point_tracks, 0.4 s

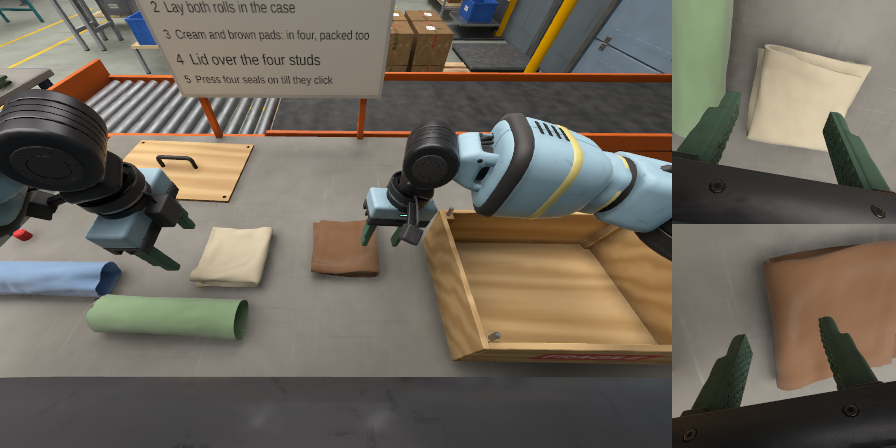R 91 31 491, -19 61 77, -98 -4 -20, 55. L -265 32 405, 0 53 85, 1 -85 53, 68. Base. Head 0 53. Camera 479, 0 -60 -80
0: (403.3, 197.9, 0.398)
1: (396.5, 238.8, 0.498)
2: (361.9, 237.7, 0.483)
10: (124.6, 198.4, 0.303)
11: (186.3, 220.3, 0.428)
12: (167.7, 266.9, 0.381)
base: (0.000, 0.000, 0.000)
head: (0.001, 0.925)

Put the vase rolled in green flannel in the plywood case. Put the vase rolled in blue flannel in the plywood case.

0: (402.3, 191.7, 0.373)
1: (400.9, 232.6, 0.477)
2: (363.8, 241.7, 0.454)
10: (138.3, 196.4, 0.309)
11: (195.6, 214.9, 0.436)
12: (179.7, 261.2, 0.393)
